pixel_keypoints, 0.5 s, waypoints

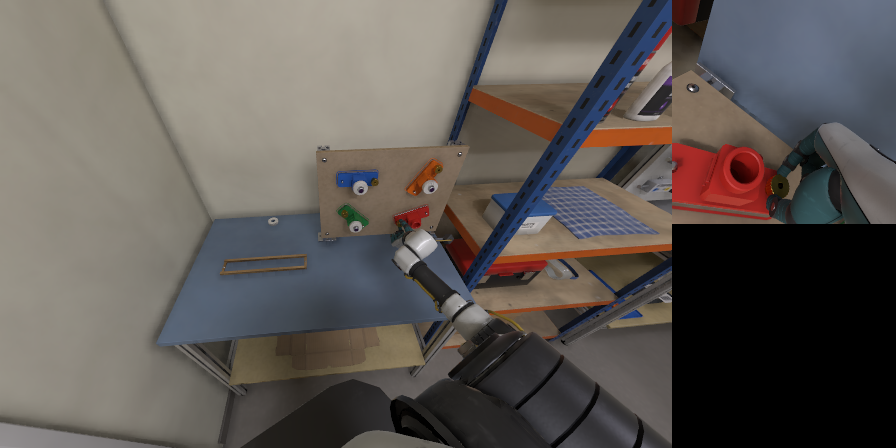R 255 6 883, -9 -67 74, 4 74 67, 10, tips 15 29 124, 16 63 125, 6 45 63, -10 42 56, -22 42 51. Base. Head -30 42. Camera 1544, 0 -74 -67

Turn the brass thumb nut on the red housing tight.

R574534500564495496563507505t487500500i513501500m500500504r500499503l501499503 B500500500
